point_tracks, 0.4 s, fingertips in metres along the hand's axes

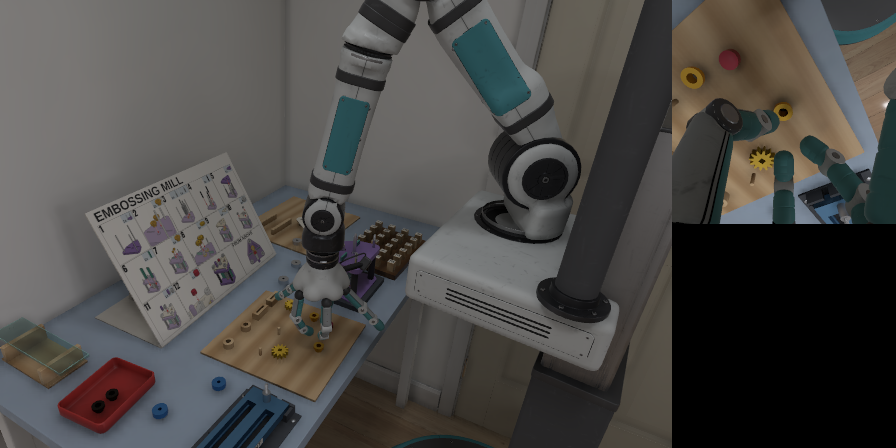R -32 200 940, -5 89 46, -39 41 -83, 27, tips 0 -20 146, 111 -36 130, 13 18 146, -13 18 146, -111 -36 131. Base. Camera 686, 5 -88 -46
0: (320.8, 273.6, 0.885)
1: (323.7, 317.7, 0.959)
2: (313.8, 331.7, 0.920)
3 thumb: (0.000, -0.020, 0.146)
4 index: (0.111, -0.036, 0.130)
5 middle: (0.013, 0.018, 0.146)
6 ring: (-0.013, 0.018, 0.146)
7 little: (-0.111, -0.036, 0.131)
base: (0.000, 0.000, 0.000)

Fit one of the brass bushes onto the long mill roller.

0: (320.5, 283.9, 0.896)
1: (323.6, 326.2, 0.972)
2: (313.2, 341.3, 0.931)
3 thumb: (0.000, -0.023, 0.146)
4 index: (0.113, -0.037, 0.129)
5 middle: (0.013, 0.019, 0.146)
6 ring: (-0.014, 0.018, 0.146)
7 little: (-0.113, -0.036, 0.129)
